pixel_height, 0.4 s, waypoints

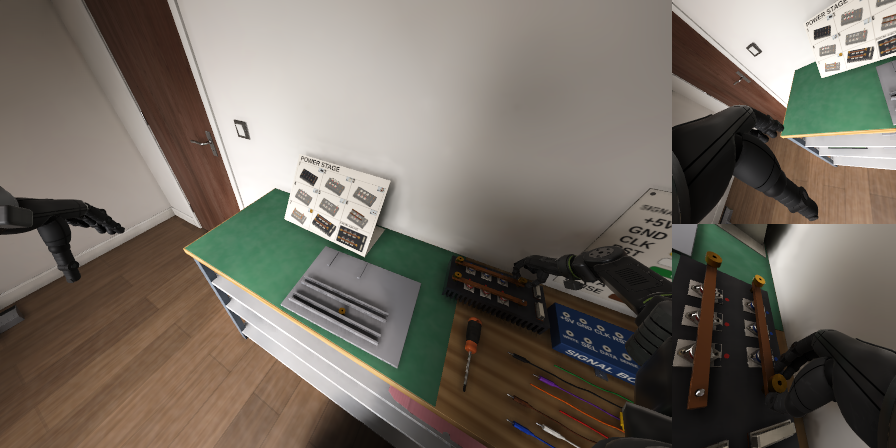R 580 581 414, -1 100 1, -39 -1 92, 25, tips 12 21 105, 20 58 105, 5 58 106, -8 34 55, -18 33 50. L -377 259 241, 0 100 0, 13 0 -99, 81, tips 13 10 103, 18 -89 104, 3 -90 105, -11 -90 102, -24 -88 86. Base. Camera 664, 0 65 76, 100 0 0

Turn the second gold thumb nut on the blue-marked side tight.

R522279082500500500490t500506500i500495500m500494500r500500500l500500500 L096248404 B500500500
